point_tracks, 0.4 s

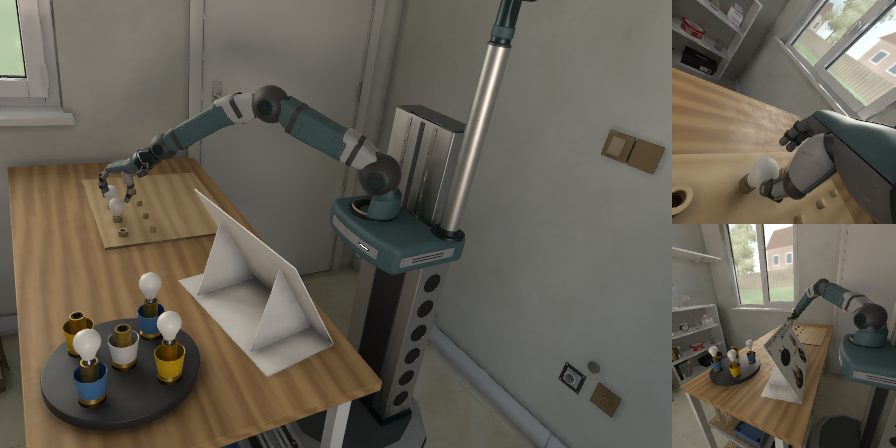R -670 -92 1531, -34 82 46, -92 -40 4, 58, tips 15 10 125, 21 83 126, 4 84 126. Base. Camera 796, 14 -88 -44
0: (120.5, 157.9, 1.475)
1: (126.5, 197.7, 1.529)
2: (103.4, 187.5, 1.532)
3: (0.015, 0.010, 0.125)
4: (0.021, 0.083, 0.126)
5: (0.004, 0.084, 0.126)
base: (0.000, 0.000, 0.000)

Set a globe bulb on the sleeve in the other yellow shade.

0: (121.1, 168.2, 1.490)
1: (126.9, 207.3, 1.544)
2: (104.1, 197.1, 1.547)
5: (0.004, 0.084, 0.125)
